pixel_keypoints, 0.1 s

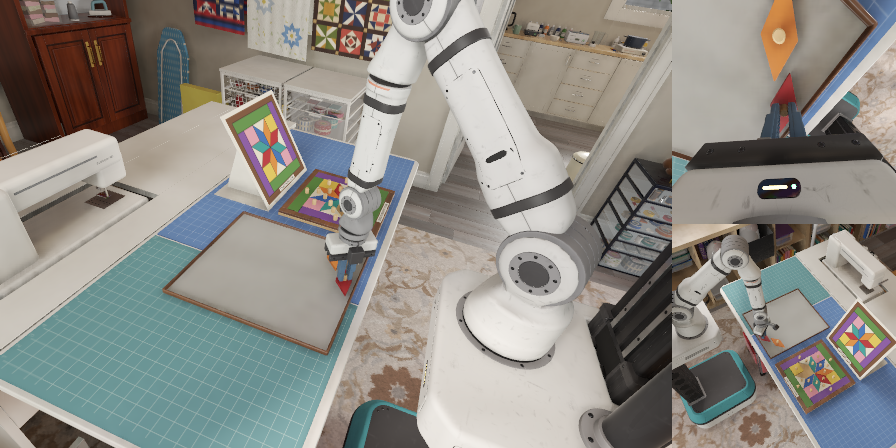R 22 125 897, -13 79 60, 95 -8 31, 12. Base. Camera 662, 12 -80 -59

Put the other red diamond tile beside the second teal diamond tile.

R516512491505569494513568490 B500500500
